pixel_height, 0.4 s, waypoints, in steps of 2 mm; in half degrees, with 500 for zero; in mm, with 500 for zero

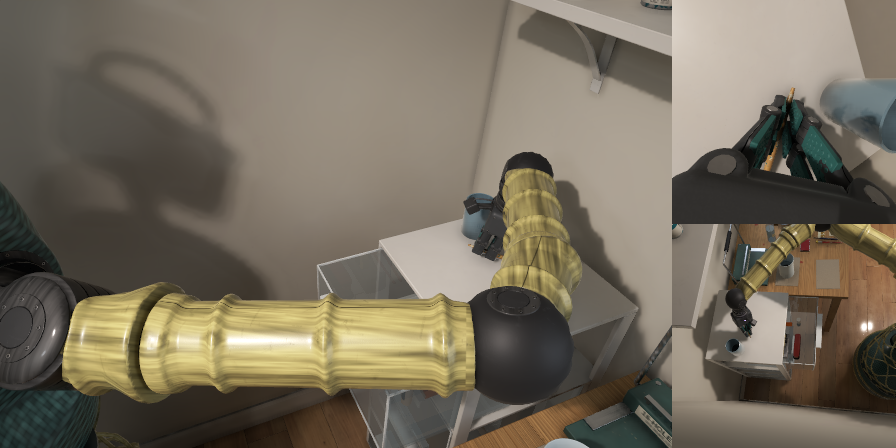R 328 691 830, -8 96 27, 44 -20 87, 8. Camera 1605, 0 60 80, 100 0 0

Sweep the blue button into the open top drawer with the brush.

R491245458497536501492
